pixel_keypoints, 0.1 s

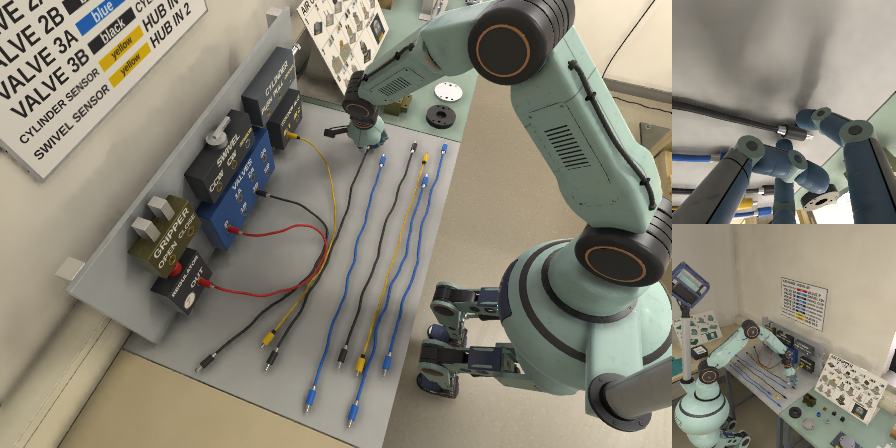R 85 -213 1027, 12 22 97, 35 -92 17, 31, tips 0 28 103, 18 11 147, -19 11 147. Base. Camera 787, 1 -51 -86

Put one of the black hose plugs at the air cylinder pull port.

R528352501527394502533373501t500500500i500501500m500500500 B500500500
